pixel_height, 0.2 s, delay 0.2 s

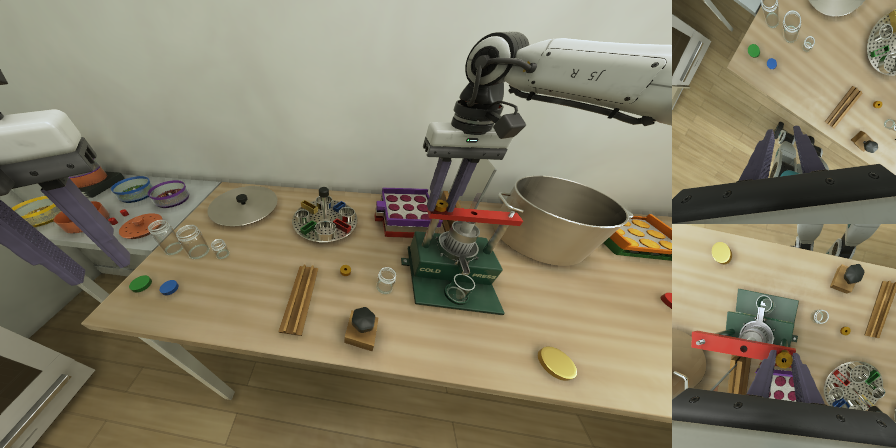R 231 294 399, 0 100 1, -100 0 10, 28. L -301 224 179, 0 100 0, 82 0 57, 36. Base. Head 0 41. Camera 501, 0 66 75, 100 0 0

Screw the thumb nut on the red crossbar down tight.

R440204206500598501492 L095263277
